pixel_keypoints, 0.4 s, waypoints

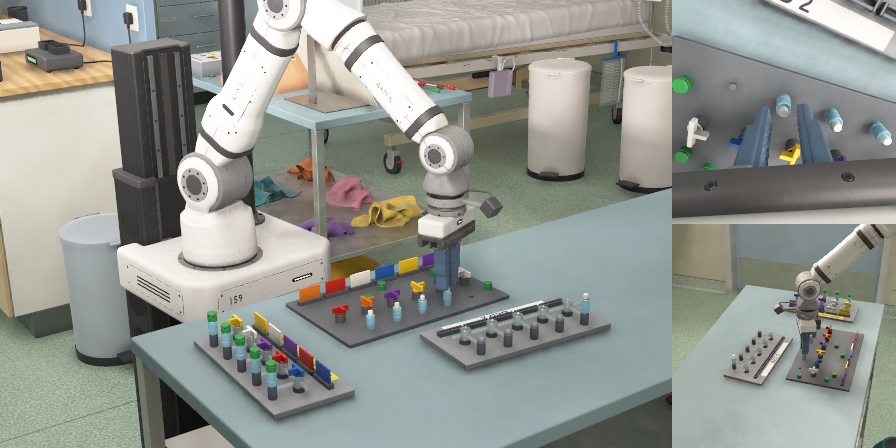R 186 93 1776, 4 94 33, -57 29 -76, 22. Base. Camera 1604, -3 -94 -34

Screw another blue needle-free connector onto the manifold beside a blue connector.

R609503505 B500500500
